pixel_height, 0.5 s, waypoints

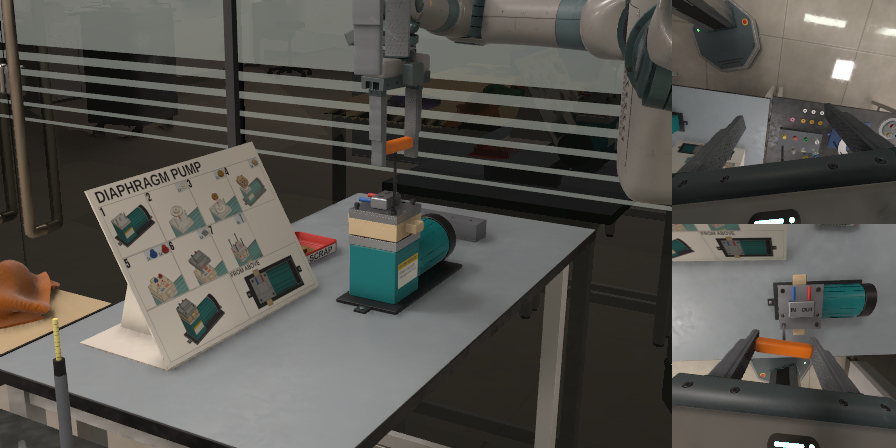R 101 360 1564, 0 100 0, 66 0 75, 79. L 46 108 903, 0 100 0, -25 0 -97, 128. Base. Camera 640, 0 30 96, 100 0 0

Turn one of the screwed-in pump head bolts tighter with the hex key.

R394154280500510501490 L383051533500500500500 B500500500
